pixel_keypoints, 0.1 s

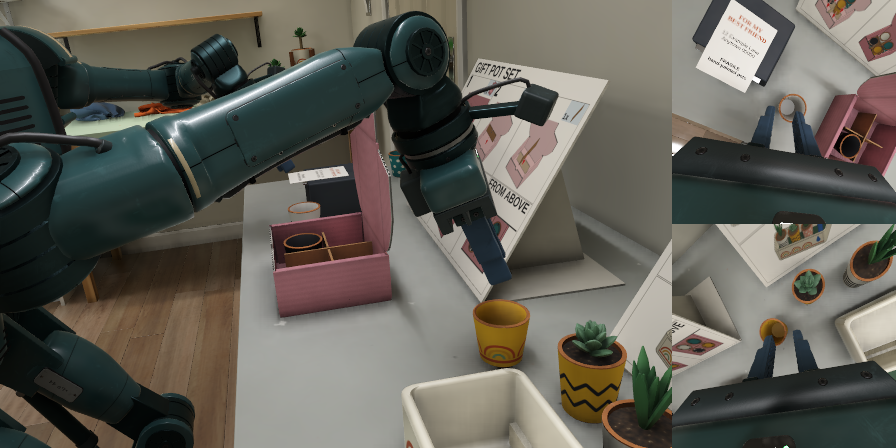R 148 33 523, 47 80 38, -11 48 -87, 26. L -92 -106 979, 51 79 35, 38 16 -91, 26. Base. Camera 363, -10 -93 -35

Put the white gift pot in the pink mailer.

R606391501652532500659571500 L412345508
